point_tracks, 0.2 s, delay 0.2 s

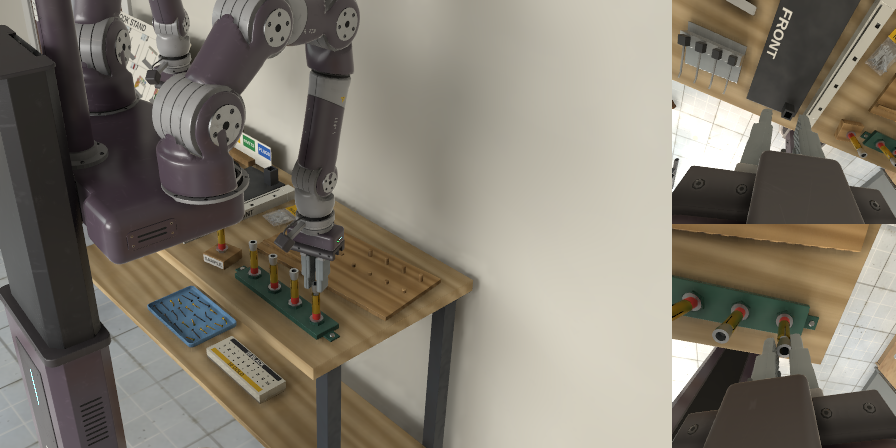R -37 108 1557, 0 85 52, 90 23 -38, 16. L -351 -237 1882, 0 86 51, 83 29 -47, 27. Base. Camera 1749, 0 -86 -52
0: (314.4, 226.0, 1.495)
1: (306.7, 278.1, 1.564)
2: (323.6, 283.1, 1.550)
10: (174.8, 67.9, 1.820)
11: (187.7, 120.7, 1.871)
12: (172.3, 116.1, 1.893)
base: (0.000, 0.000, 0.000)

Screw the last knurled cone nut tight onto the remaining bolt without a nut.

0: (315.0, 225.4, 1.496)
1: (314.2, 277.1, 1.566)
2: (316.6, 283.2, 1.549)
10: (174.9, 67.9, 1.821)
11: (187.7, 120.8, 1.871)
12: (172.3, 116.1, 1.893)
